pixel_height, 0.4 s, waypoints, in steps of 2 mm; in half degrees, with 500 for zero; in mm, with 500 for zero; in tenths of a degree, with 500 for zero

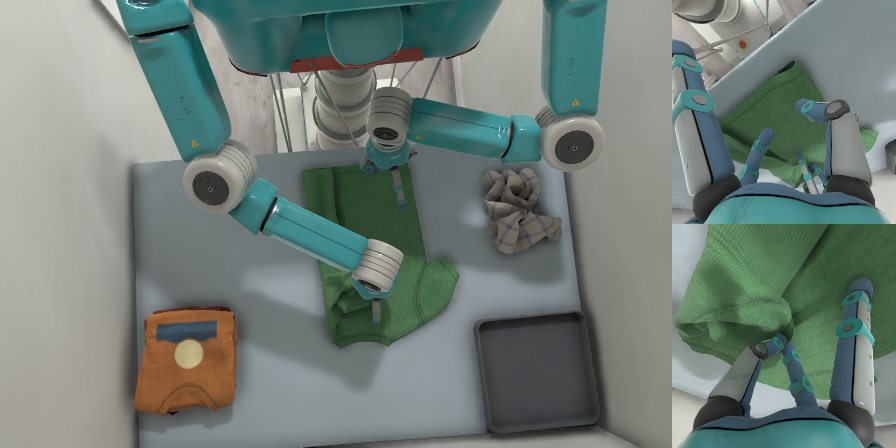R 75 1103 23, 3 99 -12, 100 -2 8, 0, tips 0 -6 126, 83 0 119, 0 4 127, -75 0 122. L 104 1063 258, 8 98 -16, 96 -3 28, 38, tips 0 26 123, 96 0 108, 0 -26 123, -96 0 108. Base. Camera 1932, 0 99 13, 100 0 0

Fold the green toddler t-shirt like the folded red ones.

R376283414501499501531t500482497i509500493m500520494r481500488 L387165434500500500499t500500500i500500500m500500500r501500501 B500500500
